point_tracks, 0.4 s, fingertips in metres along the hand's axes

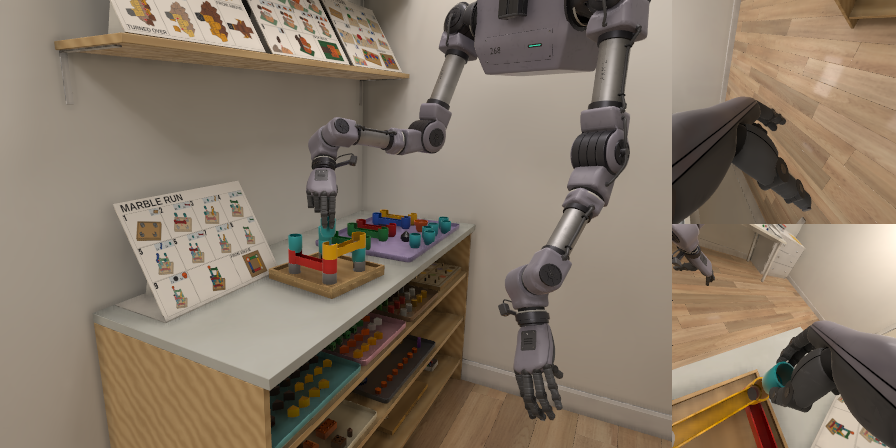R -18 -8 1235, 1 97 24, -3 24 -97, 32, tips 14 22 124, 22 68 126, 5 70 125, -12 43 56, -28 40 50. L 429 342 954, 53 84 9, 64 -47 60, 96, tips 15 12 123, 26 -105 124, 5 -106 125, -16 -106 122, -40 -102 103. Base. Camera 1224, 0 -97 -24
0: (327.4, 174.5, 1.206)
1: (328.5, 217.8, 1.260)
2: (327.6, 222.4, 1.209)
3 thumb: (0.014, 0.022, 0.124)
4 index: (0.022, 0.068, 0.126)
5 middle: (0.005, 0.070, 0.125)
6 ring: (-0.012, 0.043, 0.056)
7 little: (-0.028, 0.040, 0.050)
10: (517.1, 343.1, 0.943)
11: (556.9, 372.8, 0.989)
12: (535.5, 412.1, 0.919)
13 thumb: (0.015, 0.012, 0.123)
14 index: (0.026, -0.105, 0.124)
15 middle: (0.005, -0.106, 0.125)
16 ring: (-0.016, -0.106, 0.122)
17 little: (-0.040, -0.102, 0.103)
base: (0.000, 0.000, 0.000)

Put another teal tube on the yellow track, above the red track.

0: (328.8, 183.1, 1.218)
1: (330.1, 226.4, 1.264)
2: (329.5, 229.8, 1.228)
3 thumb: (0.017, 0.043, 0.119)
4 index: (0.021, 0.057, 0.123)
5 middle: (0.005, 0.061, 0.122)
7 little: (-0.028, 0.041, 0.050)
10: (517.3, 343.1, 0.944)
11: (557.0, 372.7, 0.989)
12: (535.6, 412.0, 0.919)
